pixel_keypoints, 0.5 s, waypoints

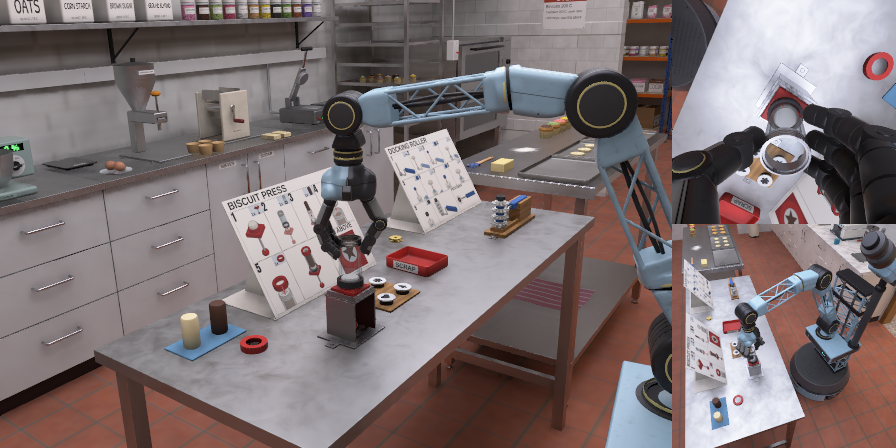R 30 43 1353, 3 95 31, -99 -1 12, 43, tips 0 -32 175, 30 28 177, 0 34 178, -30 28 177. Base. Camera 661, -3 -95 -30

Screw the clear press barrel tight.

R512448500520534489507525512t500505499i500499500m500492499r500499500 B500500500
